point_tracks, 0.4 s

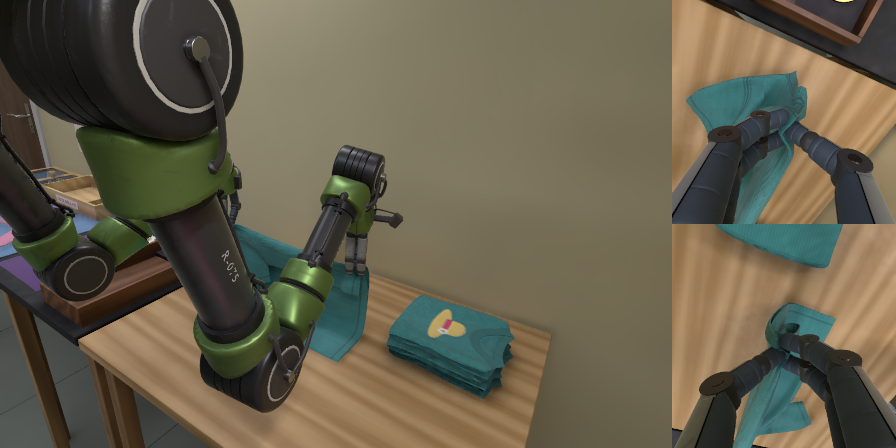R 42 89 825, -3 93 38, -15 37 -92, 0, tips 0 -7 145, 12 5 147, -12 4 147. L -271 4 1003, -3 92 38, 29 -36 89, 0, tips 0 9 145, 12 -3 147, -12 -4 146. Base. Camera 557, 3 -92 -38
0: (358.3, 212.0, 0.780)
1: (355.8, 263.9, 0.835)
2: (354.9, 268.4, 0.816)
3: (0.000, -0.007, 0.145)
4: (0.012, 0.005, 0.147)
5: (-0.012, 0.004, 0.147)
10: (223.9, 178.6, 0.957)
11: (229.5, 223.2, 1.012)
12: (225.3, 226.1, 0.994)
13: (0.000, 0.009, 0.145)
14: (0.012, -0.003, 0.147)
15: (-0.012, -0.004, 0.146)
base: (0.000, 0.000, 0.000)

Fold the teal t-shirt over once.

0: (358.2, 212.1, 0.780)
1: (355.6, 264.0, 0.835)
2: (354.7, 268.5, 0.816)
3: (0.000, 0.018, 0.130)
4: (0.012, -0.015, 0.136)
5: (-0.012, -0.016, 0.136)
10: (223.7, 179.0, 0.958)
11: (229.3, 223.6, 1.012)
12: (225.1, 226.4, 0.994)
13: (0.000, -0.014, 0.131)
14: (0.012, 0.016, 0.136)
15: (-0.012, 0.015, 0.136)
